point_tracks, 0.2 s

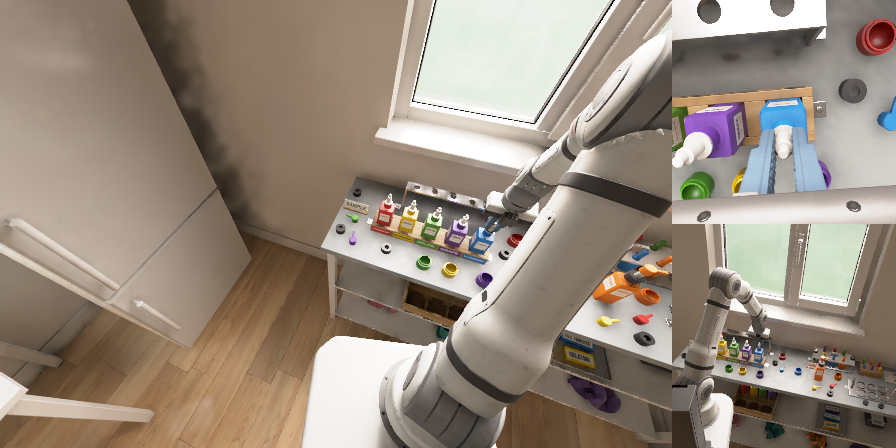R 452 6 767, 6 48 87, 93 29 -22, 13. Base. Camera 750, 0 -62 -79
0: (513.5, 202.3, 0.662)
1: (485.6, 223.6, 0.770)
2: (497.7, 226.9, 0.763)
base: (0.000, 0.000, 0.000)

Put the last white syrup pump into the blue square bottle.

0: (513.5, 202.4, 0.662)
1: (478.3, 221.6, 0.775)
2: (505.1, 229.0, 0.759)
